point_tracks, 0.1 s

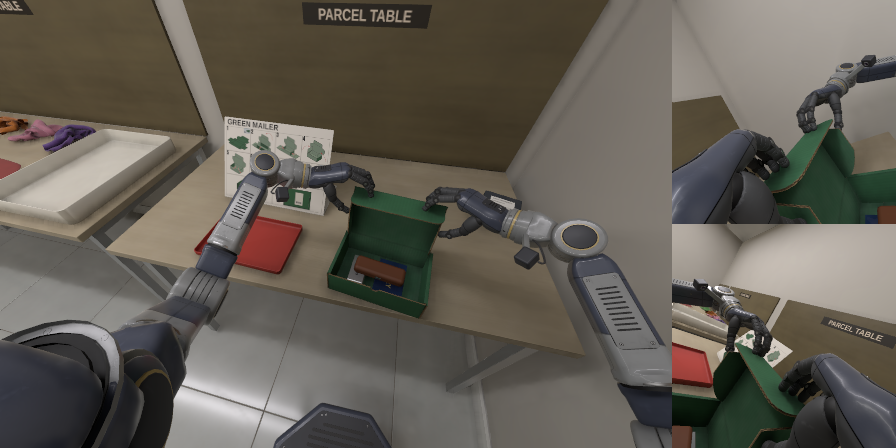R 233 -12 563, -53 25 81, -46 -89 -2, 59, tips 13 8 124, 21 79 125, 4 83 125, -12 82 122, -28 79 109. L 58 -61 609, 65 58 50, -76 55 34, 60, tips 14 -6 124, 21 -80 125, 4 -83 125, -13 -79 121, -27 -80 109. Base. Head 11 46. Camera 1450, 0 -69 -72
0: (487.6, 201.2, 0.466)
1: (441.8, 232.8, 0.564)
2: (426.6, 203.1, 0.562)
3: (0.013, 0.008, 0.124)
4: (0.021, 0.079, 0.125)
5: (0.004, 0.083, 0.125)
6: (-0.012, 0.082, 0.122)
7: (-0.028, 0.079, 0.109)
10: (326.3, 166.2, 0.549)
11: (345.4, 208.0, 0.623)
12: (370.4, 189.5, 0.595)
13: (0.014, -0.006, 0.124)
14: (0.021, -0.080, 0.125)
15: (0.004, -0.083, 0.125)
16: (-0.013, -0.079, 0.121)
17: (-0.027, -0.080, 0.109)
base: (0.000, 0.000, 0.000)
head: (0.189, 0.806)

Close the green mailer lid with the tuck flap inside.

0: (487.4, 204.2, 0.480)
1: (440.5, 238.3, 0.567)
2: (424.1, 208.1, 0.563)
3: (0.016, 0.006, 0.124)
4: (0.021, 0.082, 0.125)
5: (0.004, 0.084, 0.125)
6: (-0.012, 0.083, 0.122)
7: (-0.028, 0.081, 0.109)
10: (325.9, 169.0, 0.566)
11: (344.3, 213.1, 0.627)
12: (370.0, 195.3, 0.596)
13: (0.014, -0.005, 0.125)
14: (0.021, -0.081, 0.125)
15: (0.004, -0.084, 0.125)
16: (-0.013, -0.080, 0.121)
17: (-0.027, -0.081, 0.109)
head: (0.187, 0.806)
